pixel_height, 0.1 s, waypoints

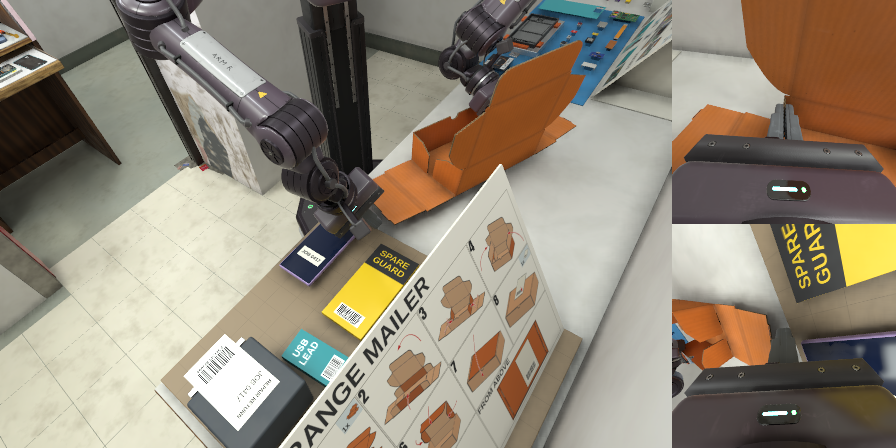R 3 592 492, 42 86 27, -73 50 -46, 0. L 337 565 691, 61 38 -70, -73 -9 -68, 2. Base. Camera 627, -9 77 64, 99 11 0

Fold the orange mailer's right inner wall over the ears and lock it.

R381220023500500500500 L529126060500500501498 B500500499
